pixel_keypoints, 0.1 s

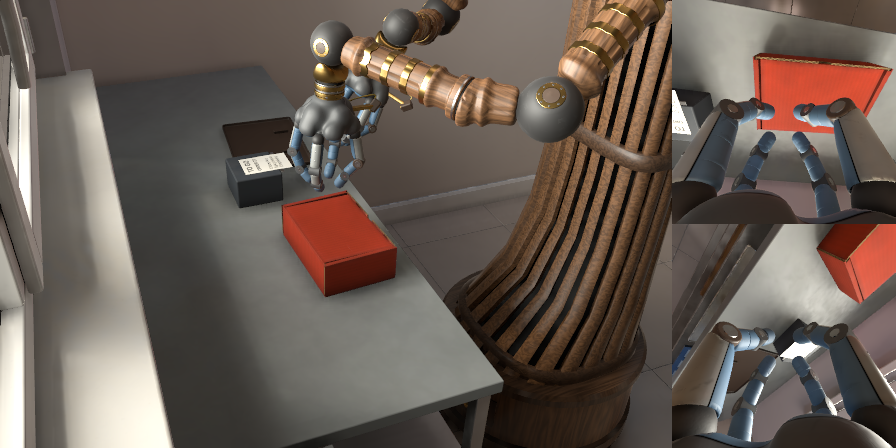R 3 -214 1649, -51 82 28, -79 -32 -52, 43, tips 0 -31 179, 31 0 179, 0 31 178, -32 0 179. L -24 -98 1445, -6 85 53, 96 20 -21, 43, tips 0 32 179, 32 0 179, 0 -31 179, -31 0 179. Base. Camera 1675, 0 -83 -56

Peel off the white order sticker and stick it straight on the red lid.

R527305510506377502484350506t500500500i500500500m500500500r500500500 L491349500t500499501i500500500m500499500r500500500 B500500500
